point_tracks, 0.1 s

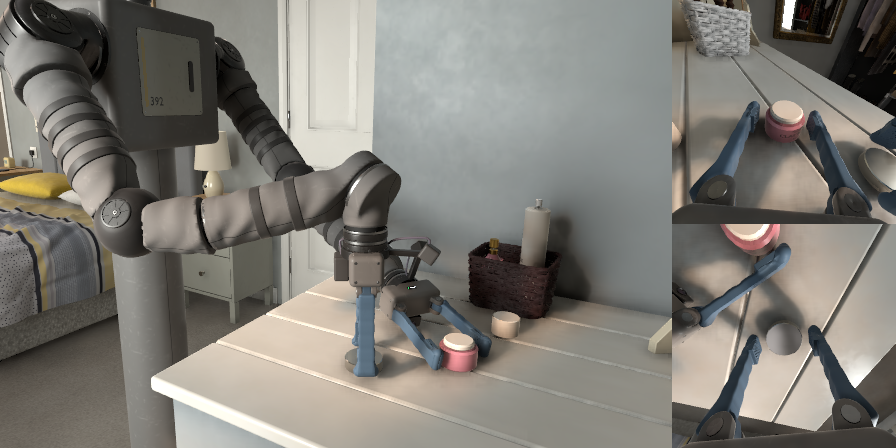R 43 191 737, 1 97 23, -1 23 -97, 76. L 187 193 749, 42 43 -80, -90 9 -42, 76. Camera 1120, 1 -97 -23
0: (364.1, 273.8, 0.710)
1: (362.0, 335.1, 0.784)
2: (365.2, 365.7, 0.691)
10: (414.6, 304.6, 0.845)
11: (431.7, 355.4, 0.729)
12: (481.8, 342.8, 0.769)

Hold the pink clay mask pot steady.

0: (350.3, 242.9, 0.706)
1: (358.2, 308.0, 0.780)
2: (361.0, 335.1, 0.679)
10: (404.7, 284.6, 0.869)
11: (417.7, 331.0, 0.751)
12: (470.5, 319.4, 0.794)
